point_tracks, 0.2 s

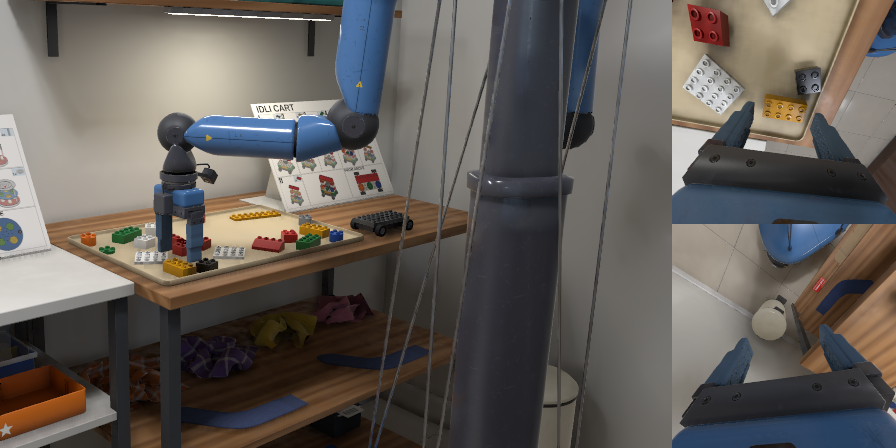R 442 -115 1918, -4 97 24, -100 -4 -2, 94. L -298 49 1526, -4 97 25, 74 19 -65, 80. Base. Camera 487, 4 -97 -25
0: (525.2, 124.8, 1.888)
1: (543.8, 175.9, 1.919)
2: (496.4, 174.0, 1.916)
10: (177.8, 187.2, 1.497)
11: (194.7, 254.8, 1.494)
12: (162.6, 243.5, 1.559)
base: (0.000, 0.000, 0.000)

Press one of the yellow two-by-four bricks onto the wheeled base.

0: (525.2, 124.8, 1.889)
1: (543.8, 175.9, 1.919)
2: (496.4, 174.0, 1.916)
10: (178.0, 187.4, 1.498)
11: (194.7, 255.0, 1.495)
12: (162.7, 243.7, 1.559)
